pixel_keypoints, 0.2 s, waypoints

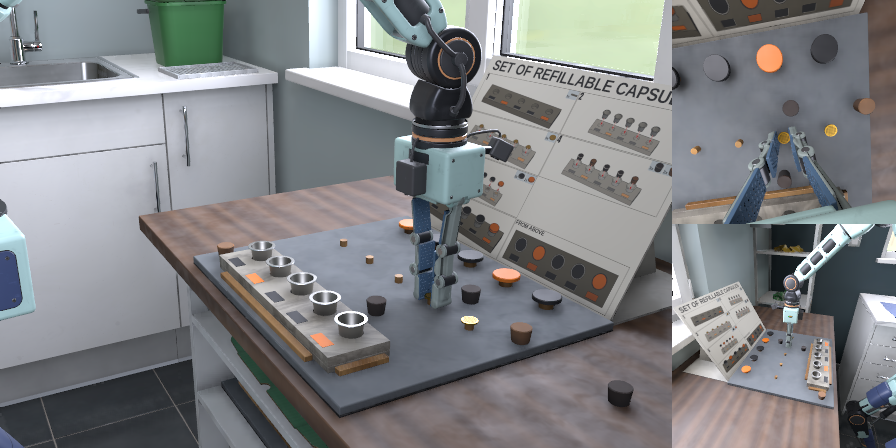R 119 76 932, 0 94 34, 56 28 -78, 18. Camera 424, 0 -94 -34

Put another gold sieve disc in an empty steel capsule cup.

R599436495586570493603583497
